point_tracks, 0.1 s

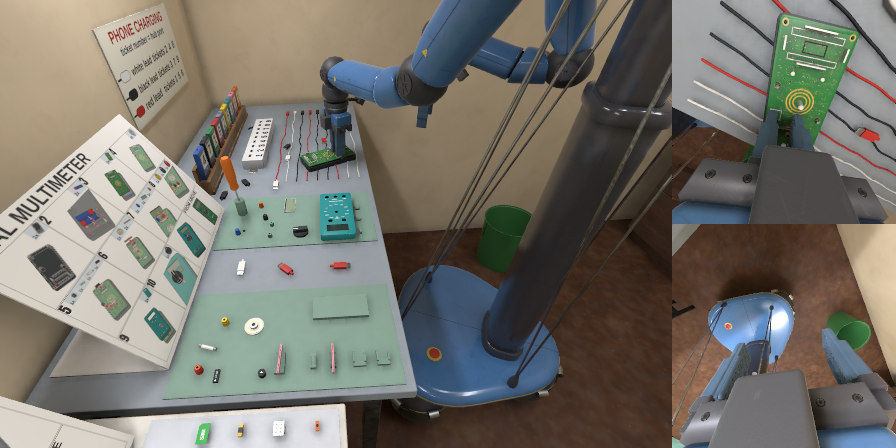R 272 -329 1001, 4 76 65, 36 -62 70, 94. L 6 -228 1000, 4 76 65, -44 -57 69, 19. Base. Camera 509, -4 -76 -65
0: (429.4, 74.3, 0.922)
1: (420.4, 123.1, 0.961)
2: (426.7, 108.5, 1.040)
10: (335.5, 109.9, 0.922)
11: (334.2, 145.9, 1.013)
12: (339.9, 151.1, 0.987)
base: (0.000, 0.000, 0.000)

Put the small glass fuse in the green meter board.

0: (429.3, 74.1, 0.922)
1: (420.3, 122.9, 0.961)
2: (426.7, 108.4, 1.040)
10: (335.7, 110.1, 0.922)
11: (333.4, 145.2, 1.018)
12: (341.3, 152.4, 0.981)
base: (0.000, 0.000, 0.001)
